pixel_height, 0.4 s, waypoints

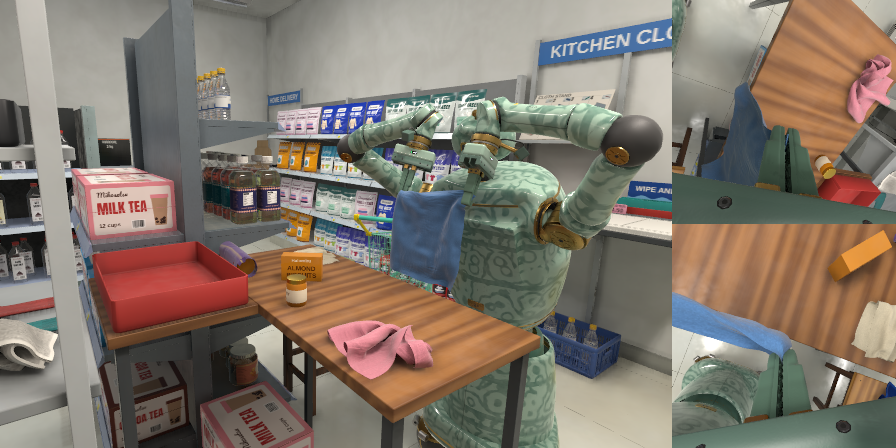R 188 132 1120, -30 93 -20, -91 -21 36, 2. L 310 130 939, -29 94 -20, -59 -34 -73, 2. Base. Camera 374, 0 20 98, 100 -2 0

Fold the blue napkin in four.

R394201213503500496499 L458213214502500496499 B500500500
